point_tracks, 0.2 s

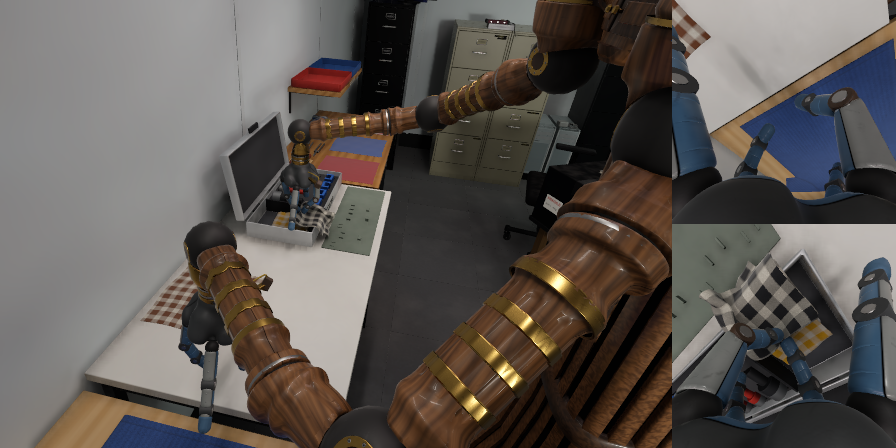R -129 -54 1446, -6 85 53, -99 -12 9, 0, tips 0 -14 177, 129 0 171, 1 5 178, -115 0 177. L -221 275 812, -6 85 53, 100 5 3, 50, tips 0 35 179, 146 0 157, 0 -34 179, -143 0 160. Base. Camera 1640, 6 -85 -53
0: (299.1, 177.2, 1.382)
1: (301.6, 208.2, 1.445)
2: (296.0, 207.5, 1.447)
3: (0.000, -0.014, 0.177)
4: (0.129, 0.000, 0.171)
5: (0.001, 0.005, 0.178)
6: (-0.115, 0.000, 0.177)
10: (218.5, 317.3, 0.748)
11: (241.4, 361.6, 0.813)
12: (206.2, 360.2, 0.811)
13: (0.000, 0.035, 0.179)
14: (0.146, 0.000, 0.157)
15: (0.000, -0.034, 0.179)
16: (-0.143, 0.000, 0.160)
base: (0.000, 0.000, 0.000)

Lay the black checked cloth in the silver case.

0: (297.6, 177.1, 1.383)
1: (300.2, 208.1, 1.446)
2: (294.5, 207.4, 1.448)
3: (0.000, 0.003, 0.167)
4: (0.129, 0.000, 0.170)
5: (0.000, -0.023, 0.157)
6: (-0.116, 0.000, 0.177)
10: (218.5, 317.2, 0.748)
11: (241.5, 361.6, 0.813)
12: (206.3, 360.2, 0.810)
16: (-0.147, 0.000, 0.156)
